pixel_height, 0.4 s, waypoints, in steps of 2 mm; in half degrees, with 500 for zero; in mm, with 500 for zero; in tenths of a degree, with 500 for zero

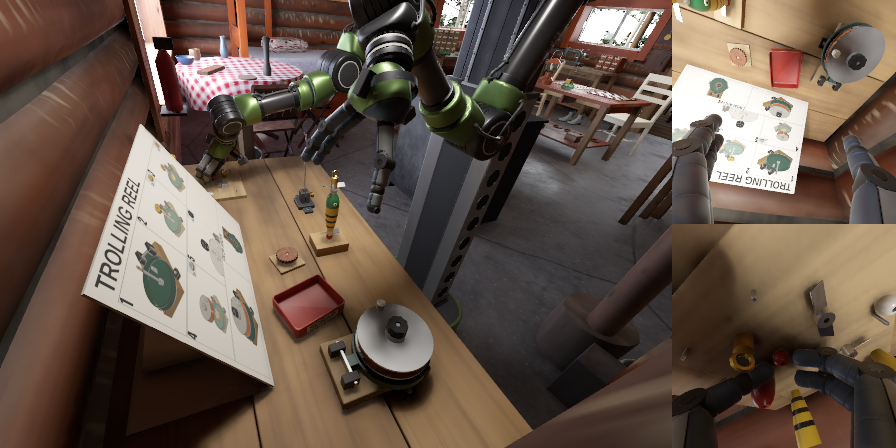R -349 462 818, -46 88 -10, -11 -17 -98, 18, tips 0 -18 129, 12 17 131, -12 17 131. L 25 196 384, -36 91 -23, 57 2 -82, 126, tips 0 75 145, 12 -74 147, -12 -74 147. Base. Camera 1318, 5 59 81, 100 -9 0

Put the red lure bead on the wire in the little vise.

R207178427500500500489t500505500i500494500m500494500 L340174561 B500500500
